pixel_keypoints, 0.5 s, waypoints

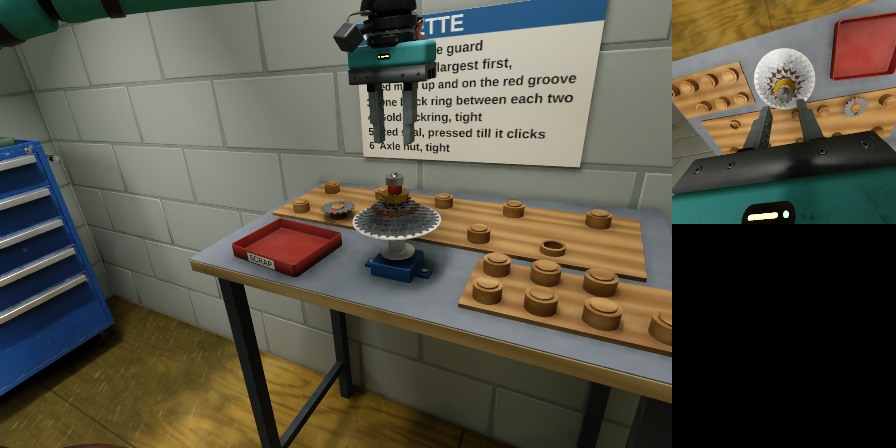R 84 -131 565, 10 91 41, -86 -13 50, 35. Base. Camera 351, -10 -91 -41

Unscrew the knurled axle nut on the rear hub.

R551232527558368505550358543 B500500500
